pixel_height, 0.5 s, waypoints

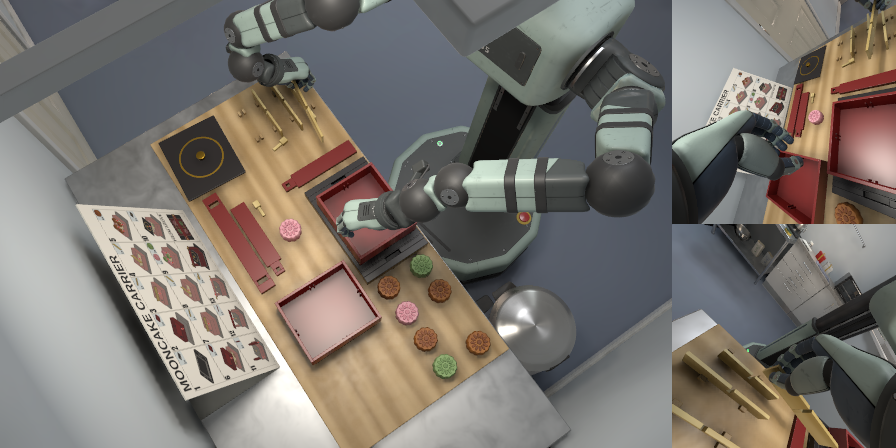R -129 1240 761, 0 100 0, 86 0 51, 0, tips 14 36 104, 19 48 104, 4 47 102, -10 56 102. L 15 1127 392, 0 100 -1, 99 -1 -13, 19, tips 13 -24 105, 18 -55 105, 3 -56 105, -10 -56 102. Base. Camera 1351, -3 94 33, 100 3 0

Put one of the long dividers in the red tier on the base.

R305121151500516500501t501518492i499492497m499494497r500500500 L326193216499473500501t500500500m500500500r500500500 B500500500
